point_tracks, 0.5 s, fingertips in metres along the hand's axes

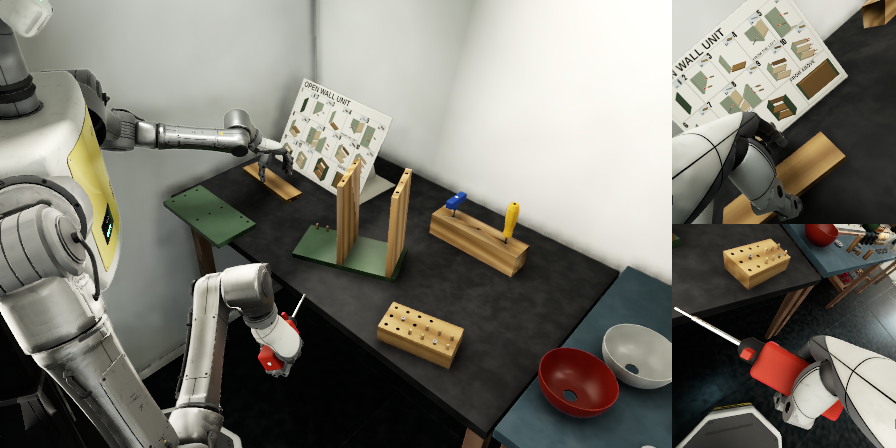R -136 286 1115, -36 63 69, 87 50 0, 0, tips 17 40 129, 24 58 132, 6 49 131, -11 57 130. L -196 -159 1716, -1 80 61, -81 35 -47, 75, tips 11 -6 134, 25 -97 136, 7 -97 135, -11 -97 131. Base. Camera 1736, 0 -79 -61
0: (288.2, 330.0, 1.032)
1: (267.1, 355.0, 1.115)
2: (275.2, 359.7, 1.115)
3 thumb: (0.017, 0.040, 0.129)
4 index: (0.024, 0.058, 0.132)
5 middle: (0.006, 0.049, 0.131)
6 ring: (-0.011, 0.057, 0.130)
10: (272.7, 141.7, 1.643)
11: (262.4, 178.8, 1.694)
12: (287.4, 169.9, 1.738)
13 thumb: (0.011, -0.006, 0.134)
14 index: (0.025, -0.097, 0.136)
15 middle: (0.007, -0.097, 0.135)
16 ring: (-0.011, -0.097, 0.131)
base: (0.000, 0.000, 0.000)

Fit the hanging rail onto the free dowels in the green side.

0: (288.1, 329.8, 1.031)
1: (267.1, 354.8, 1.114)
2: (275.2, 359.5, 1.114)
3 thumb: (0.010, 0.061, 0.122)
4 index: (0.022, 0.046, 0.128)
5 middle: (0.006, 0.049, 0.130)
6 ring: (-0.011, 0.055, 0.129)
10: (267.6, 136.7, 1.671)
11: (258.3, 173.8, 1.720)
12: (281.9, 164.1, 1.768)
13 thumb: (0.011, -0.005, 0.134)
